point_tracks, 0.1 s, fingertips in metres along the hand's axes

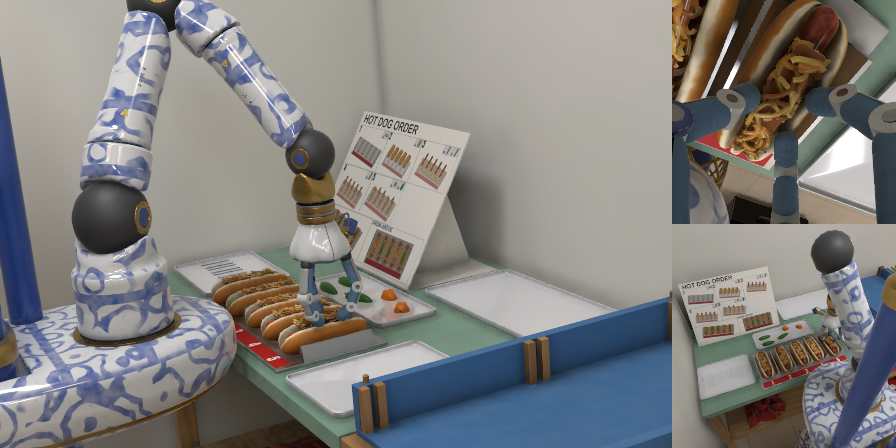R -15 138 1708, 9 96 25, 46 18 -87, 34, tips 0 -27 147, 20 13 146, -20 13 146. Base. Camera 609, -9 -97 -24
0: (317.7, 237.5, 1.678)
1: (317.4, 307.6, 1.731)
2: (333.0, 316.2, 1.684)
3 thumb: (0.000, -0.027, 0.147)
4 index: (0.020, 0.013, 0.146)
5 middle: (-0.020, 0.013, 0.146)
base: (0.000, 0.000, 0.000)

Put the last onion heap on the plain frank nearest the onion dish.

0: (317.6, 237.1, 1.678)
1: (315.9, 306.4, 1.736)
2: (334.6, 316.8, 1.680)
3 thumb: (0.000, -0.031, 0.147)
4 index: (0.027, 0.015, 0.147)
5 middle: (-0.027, 0.015, 0.147)
